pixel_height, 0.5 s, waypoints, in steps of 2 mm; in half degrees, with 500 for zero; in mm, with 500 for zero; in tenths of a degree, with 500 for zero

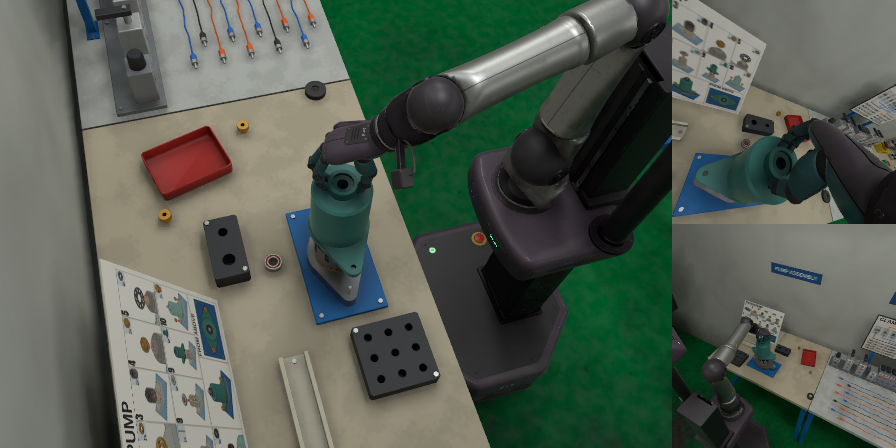R 49 886 571, 0 100 1, -99 0 16, 42, tips 15 17 124, 24 74 125, 6 75 126, -10 43 56, -22 42 51. Base. Camera 2022, 4 87 49, 100 -4 0

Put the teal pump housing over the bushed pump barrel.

R340198543500500500485t502529492i499483496m500485495r500499500l500500500 B500500500
